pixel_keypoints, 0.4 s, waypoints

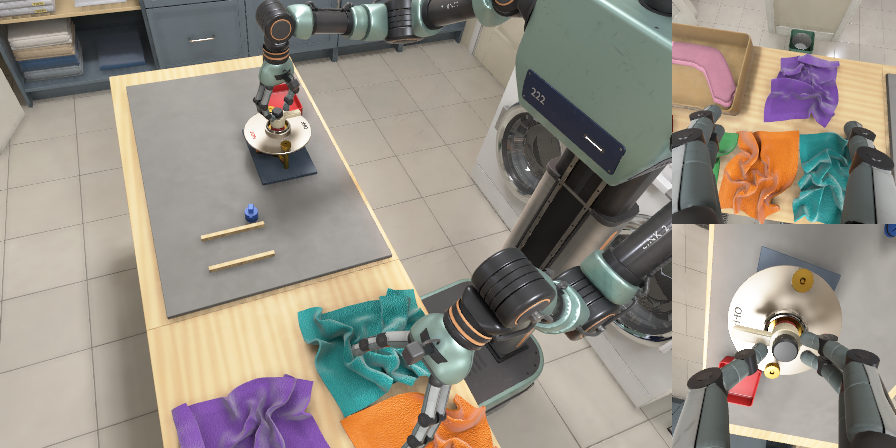R -147 -288 1212, -7 62 78, -76 48 -45, 34, tips 0 -26 145, 12 25 146, -12 25 147. L 69 234 659, -58 69 44, -45 -72 54, 126, tips 0 75 145, 12 -74 147, -12 -74 147. Base. Camera 933, 7 -62 -78

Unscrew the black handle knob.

R440267500452331489430325511t500500500i500500500m500500500 L608677500 B500500500
